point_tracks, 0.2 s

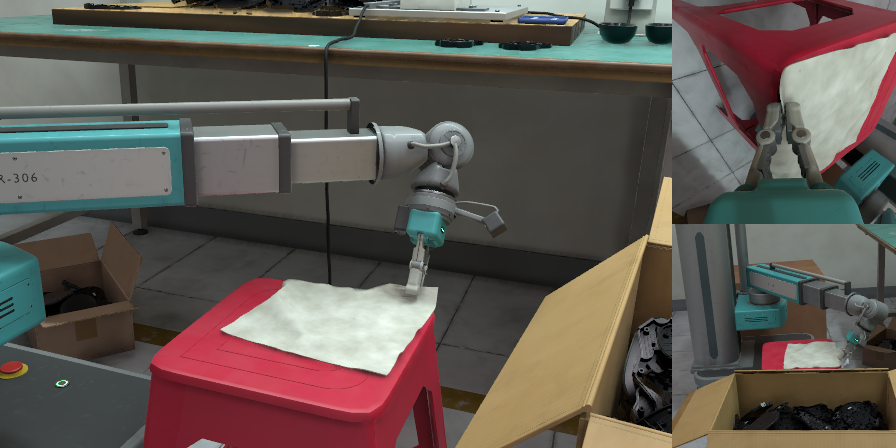R 104 84 955, -23 95 -21, -33 -28 -90, 2. Camera 863, 1 -95 -33
0: (431.7, 200.8, 0.980)
1: (415.4, 287.6, 0.964)
2: (411.6, 284.3, 0.945)

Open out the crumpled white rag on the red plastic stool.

0: (431.8, 199.9, 0.979)
1: (415.3, 286.5, 0.963)
2: (411.8, 283.5, 0.945)
